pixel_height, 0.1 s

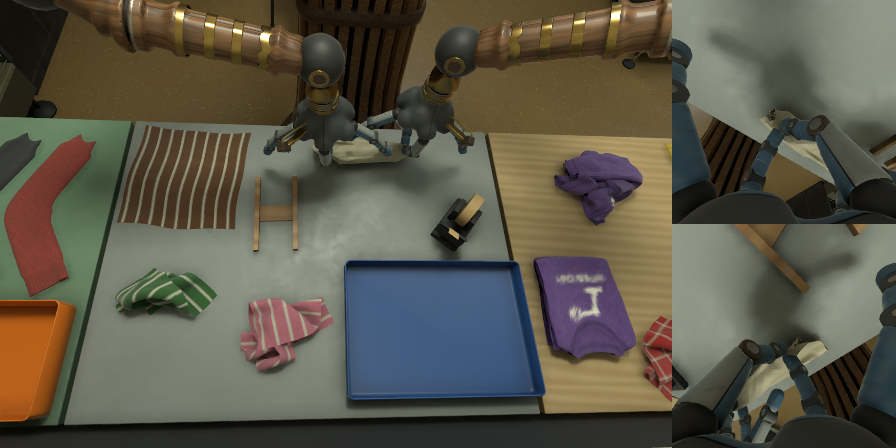R 30 728 472, 9 100 1, 3 -1 100, 0, tips 0 -8 177, 140 0 161, -1 11 179, -140 0 161. L 223 729 504, -8 100 -1, -3 -2 -100, 0, tips 0 7 177, 140 0 161, 0 -12 178, -140 0 161. Base. Camera 800, 6 93 37, 100 -7 0

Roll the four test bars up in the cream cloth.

R326152078t500511493i500500500m501489494r499500500 L406143078t500490493i501500500m501513492r500500500 B500500500
